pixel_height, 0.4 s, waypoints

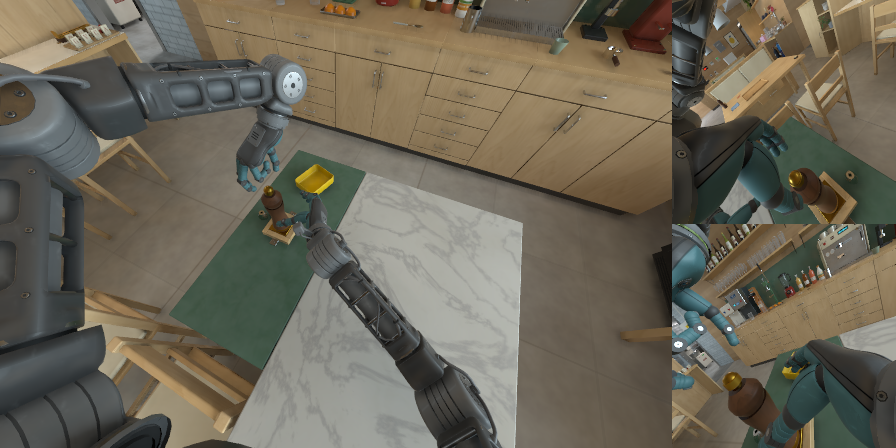R -122 520 363, -78 46 43, 49 1 87, 96, tips 15 -12 123, 21 106 124, 4 106 125, -13 107 122. L -184 424 396, 0 100 1, 67 0 75, 65, tips 15 -7 125, 23 -87 126, 6 -87 126, -10 -40 66. Base. Head 25 59. Camera 676, 0 86 51, 100 0 0

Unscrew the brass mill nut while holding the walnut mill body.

R289207152500500500497t500505501i500495501m500495500r500495500 L263177244500500500493t500497500i500503500m500505500r500500500 B500500500
